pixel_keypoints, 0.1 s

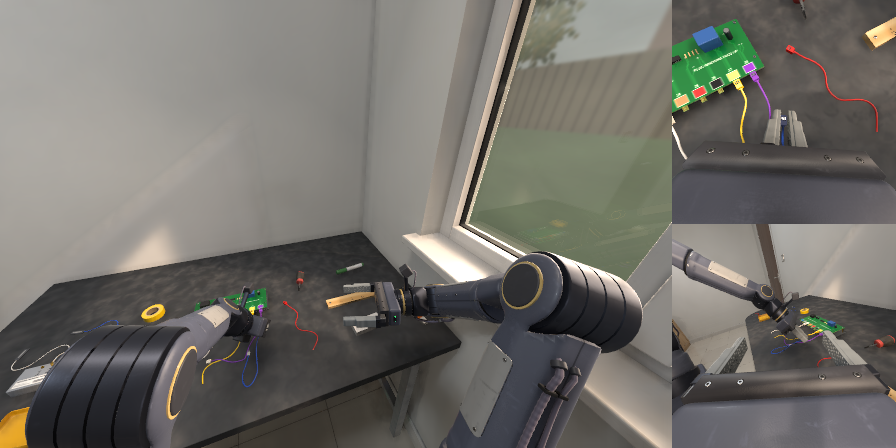R 31 203 571, -100 5 6, 3 -35 94, 110. L -230 320 700, 15 48 86, 96 12 -24, 9. Camera 648, 0 -89 -46

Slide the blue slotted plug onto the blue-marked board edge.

R558615500511646501511593500 L390643487413649495407648488
